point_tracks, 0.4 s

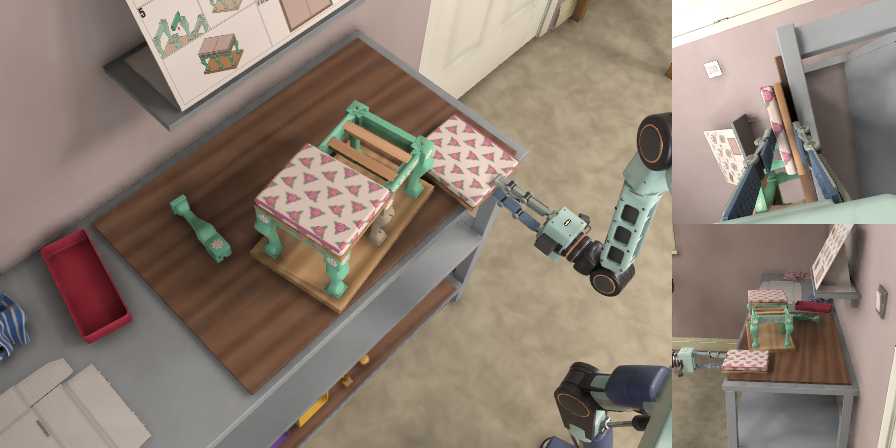R 351 -74 1409, -71 -62 33, -4 50 86, 32. Base. Camera 1966, 2 -52 -85
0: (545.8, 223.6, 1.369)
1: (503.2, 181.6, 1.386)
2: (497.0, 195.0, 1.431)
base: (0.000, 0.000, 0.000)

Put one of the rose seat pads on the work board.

0: (546.2, 222.9, 1.366)
1: (501.4, 185.4, 1.399)
2: (499.0, 190.8, 1.416)
